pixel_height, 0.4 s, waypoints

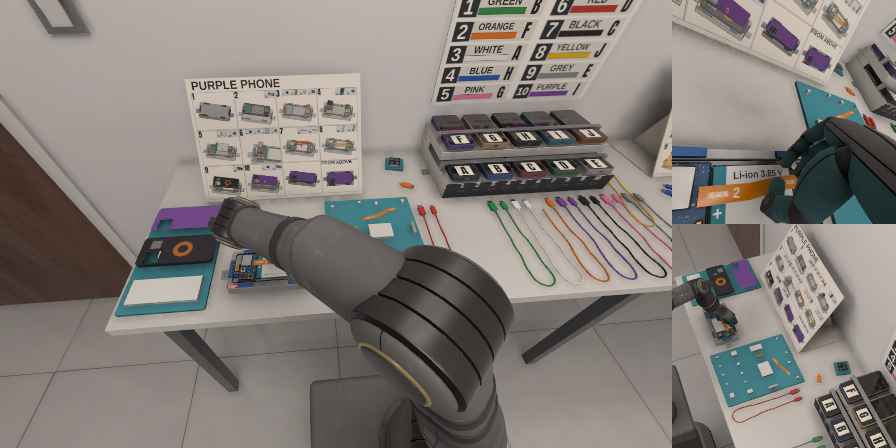R -114 516 375, -13 99 -4, 59 11 80, 6, tips 15 26 90, 15 53 92, 6 36 62. Base. Head -5 48. Camera 555, 0 74 67, 100 0 0

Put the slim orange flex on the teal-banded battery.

R339224047503448494502t500499500i500501500m500500500 B500500500 E499500
